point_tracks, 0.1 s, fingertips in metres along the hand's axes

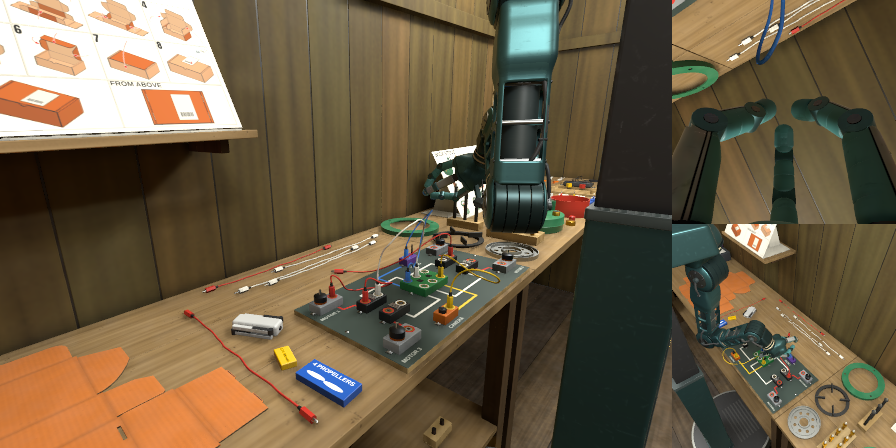R 249 -89 967, -65 34 68, -68 -66 -32, 17, tips 0 -17 153, 14 8 152, -15 9 152. Base. Camera 396, -3 -96 -27
0: (471.5, 168.8, 0.886)
1: (434.4, 193.9, 0.973)
2: (425.8, 184.0, 0.961)
3 thumb: (0.000, -0.017, 0.153)
4 index: (0.014, 0.008, 0.152)
5 middle: (-0.015, 0.009, 0.152)
base: (0.000, 0.000, 0.000)

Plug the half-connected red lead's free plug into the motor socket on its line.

0: (465.4, 171.9, 0.876)
1: (426.5, 191.4, 0.968)
2: (420.0, 179.1, 0.959)
4 index: (0.015, 0.008, 0.152)
